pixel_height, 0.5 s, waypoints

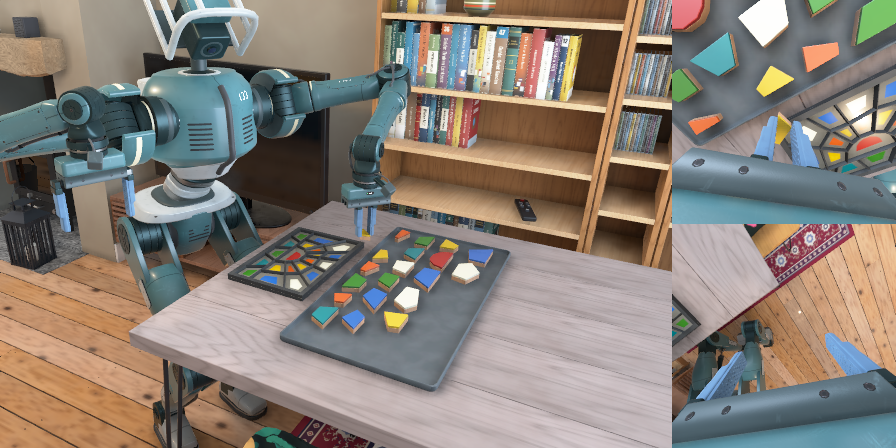R -438 413 982, 0 100 0, -74 0 -67, 110. L 83 555 1268, 1 100 0, -94 1 -34, 20. Base. Camera 621, 1 39 92, 100 -2 0

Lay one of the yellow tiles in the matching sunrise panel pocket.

R098216208 L330234063500389500491 B500500500
